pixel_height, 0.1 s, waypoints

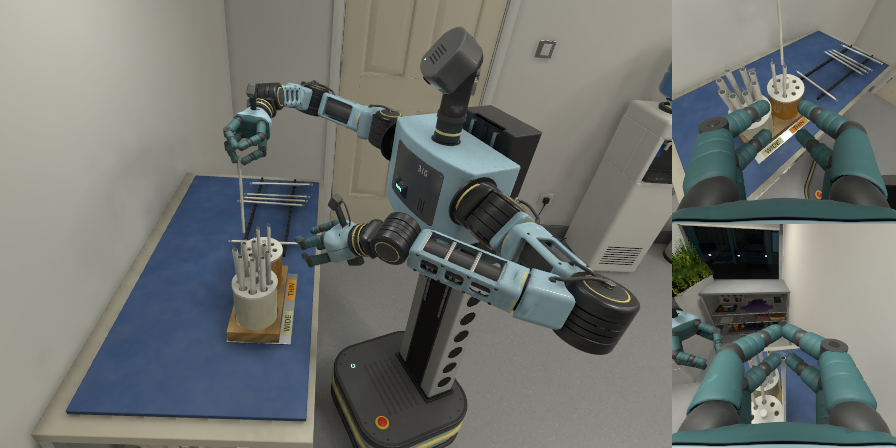R -177 397 792, -15 21 -97, -99 -4 14, 0, tips 18 -8 131, 19 5 131, -19 9 131, -19 -11 131. L -14 532 668, -65 53 55, 65 0 76, 27, tips 19 21 131, 19 -22 131, -19 -22 131, -19 22 131. Base. Camera 795, 4 58 81, 100 -7 0

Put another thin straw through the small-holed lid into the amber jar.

R244162390493483496501t500503499i500496498m500496499r500505498 L310242263499499499499i500499500m500500500r500500500 B500501500
